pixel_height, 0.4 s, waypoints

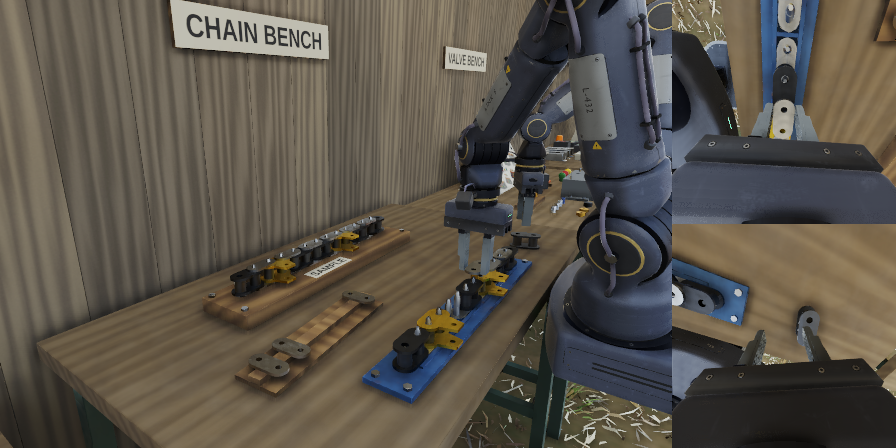R 467 305 1055, -1 100 -1, 21 1 98, 53. L 255 313 766, 0 100 0, -78 0 63, 30. Base. Camera 397, -1 28 96, 100 2 0

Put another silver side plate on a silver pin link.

R526223063500516500500 L474265081500498500470 B500500500
